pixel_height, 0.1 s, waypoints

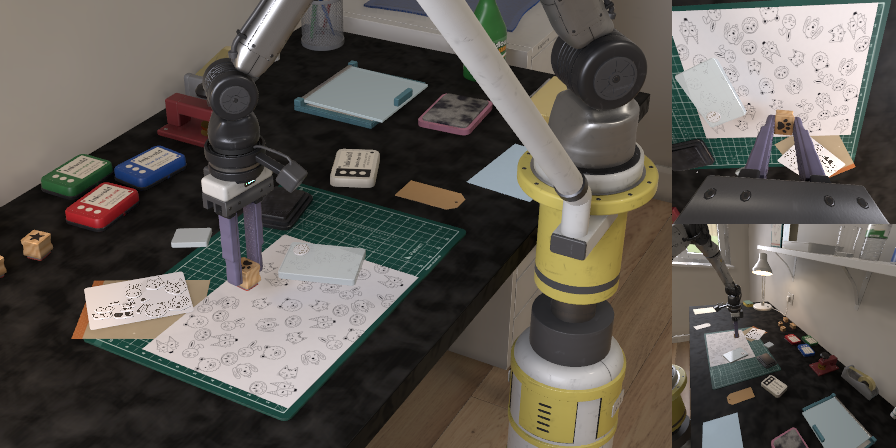R -131 753 1141, 0 100 0, -64 0 -77, 25. Camera 814, -1 52 85, 100 3 0

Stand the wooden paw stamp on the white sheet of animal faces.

R243286039500499500475
